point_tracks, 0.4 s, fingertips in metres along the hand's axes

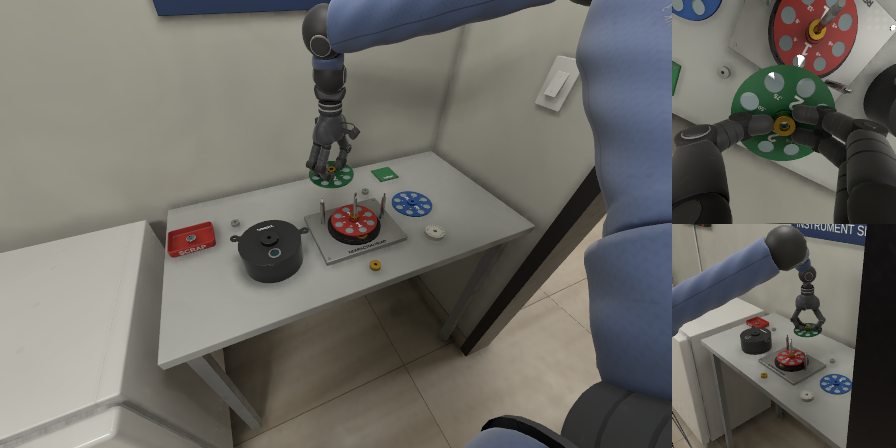R -13 -153 804, 0 73 69, -62 54 -57, 21, tips 0 -24 158, 15 19 161, -15 20 160. Base. Head -13 43. Camera 569, 0 -73 -68
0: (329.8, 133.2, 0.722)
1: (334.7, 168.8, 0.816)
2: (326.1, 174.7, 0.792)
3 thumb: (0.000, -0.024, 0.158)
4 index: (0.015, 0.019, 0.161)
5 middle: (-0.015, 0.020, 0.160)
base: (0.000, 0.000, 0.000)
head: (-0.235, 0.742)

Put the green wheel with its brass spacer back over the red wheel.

0: (348.9, 128.6, 0.638)
1: (350.6, 170.3, 0.727)
2: (344.8, 174.5, 0.712)
3 thumb: (0.000, -0.007, 0.150)
4 index: (0.015, 0.002, 0.151)
5 middle: (-0.015, 0.006, 0.152)
